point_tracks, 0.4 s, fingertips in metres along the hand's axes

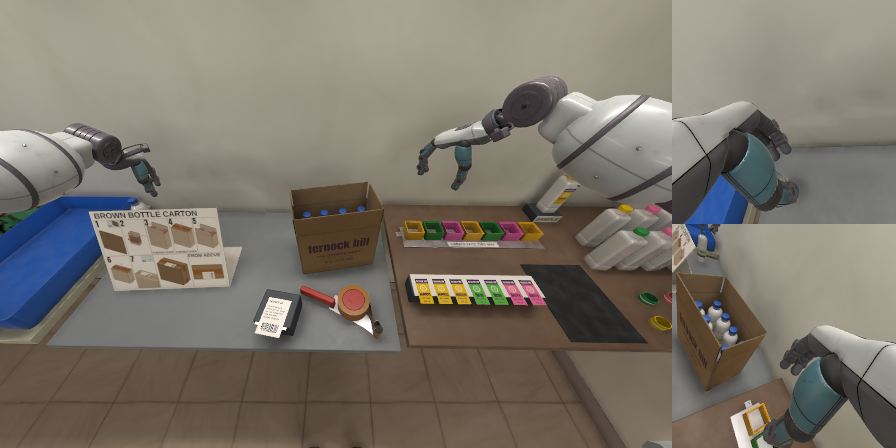R 302 -141 655, 1 69 72, -63 -55 54, 85, tips 21 5 153, 34 110 155, 9 111 155. L -679 -137 829, 1 70 72, 50 62 -61, 43, tips 22 -26 153, 34 -90 155, 9 -90 155. Base. Head 0 46. Camera 1532, 0 -70 -72
0: (453.6, 134.5, 0.568)
1: (454.9, 182.9, 0.626)
2: (423.1, 167.2, 0.683)
3 thumb: (0.021, 0.005, 0.153)
4 index: (0.034, 0.110, 0.155)
5 middle: (0.009, 0.111, 0.155)
10: (130.0, 156.5, 0.743)
11: (151.6, 190.6, 0.810)
12: (151.5, 181.7, 0.848)
13 thumb: (0.022, -0.026, 0.153)
14 index: (0.034, -0.090, 0.155)
15 middle: (0.009, -0.090, 0.155)
base: (0.000, 0.000, 0.000)
head: (0.001, 0.799)

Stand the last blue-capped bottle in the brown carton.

0: (453.8, 133.8, 0.568)
1: (455.1, 182.3, 0.626)
2: (423.2, 166.5, 0.683)
10: (106.5, 157.9, 0.758)
11: (131.9, 190.4, 0.829)
12: (127.9, 183.1, 0.861)
15 middle: (0.009, -0.091, 0.154)
head: (0.004, 0.800)
